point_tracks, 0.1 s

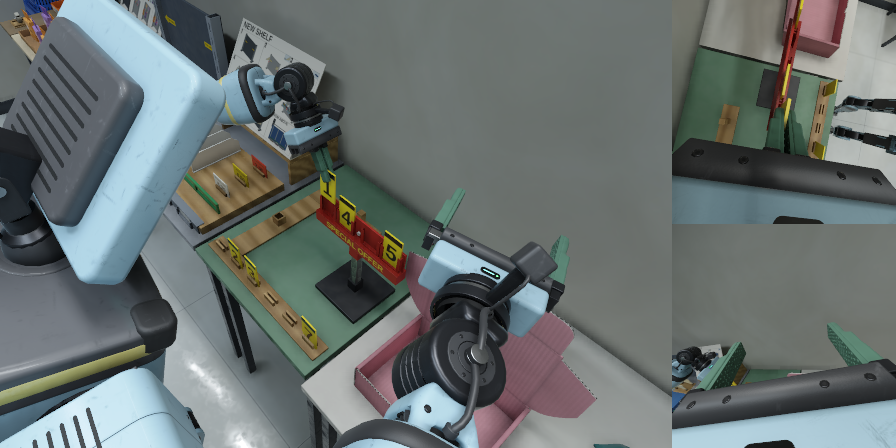R 191 0 503, 48 -58 65, 86 45 -24, 110. L -18 -107 990, 32 87 38, -75 47 -46, 3. Base. Camera 974, 1 -69 -73
0: (475.3, 296.8, 0.424)
1: (451.8, 197.6, 0.518)
2: (562.3, 249.8, 0.487)
10: (308.3, 122.4, 0.944)
11: (322.9, 176.6, 0.984)
12: (330.9, 172.1, 0.995)
base: (0.000, 0.000, 0.000)

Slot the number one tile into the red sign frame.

0: (475.4, 296.8, 0.424)
1: (451.8, 197.6, 0.518)
2: (562.4, 249.8, 0.487)
10: (309.4, 123.9, 0.948)
11: (324.8, 177.4, 0.989)
12: (331.6, 173.4, 0.998)
